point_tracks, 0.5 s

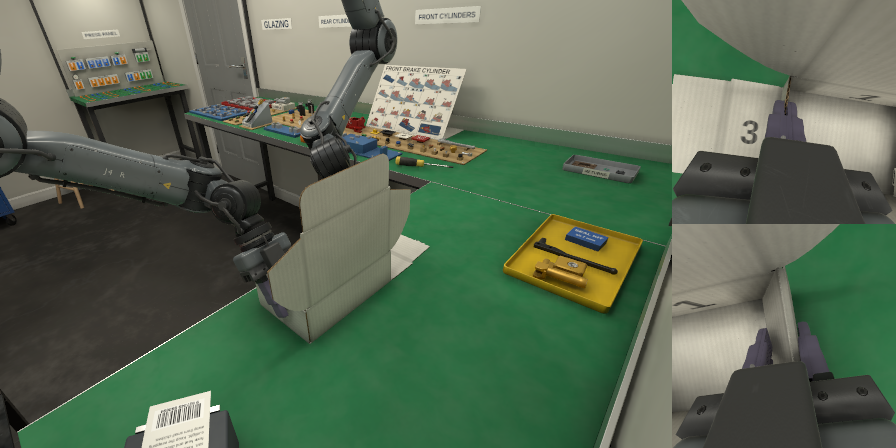R -84 146 659, 44 89 10, -71 42 -57, 33. L 80 49 763, 45 89 4, -72 38 -58, 2. Base. Camera 498, -6 -86 -50
0: (258.3, 244.9, 0.647)
1: (299.9, 295.5, 0.674)
2: (277.4, 311.2, 0.644)
10: (347.9, 195.0, 0.758)
11: (369.7, 248.3, 0.757)
12: (376.5, 243.9, 0.769)
base: (0.000, 0.000, 0.000)

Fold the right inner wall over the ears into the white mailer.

0: (258.8, 245.1, 0.647)
1: (299.9, 297.2, 0.675)
2: (269.8, 315.1, 0.636)
10: (347.3, 195.7, 0.759)
11: (369.8, 248.6, 0.757)
12: (376.0, 244.6, 0.769)
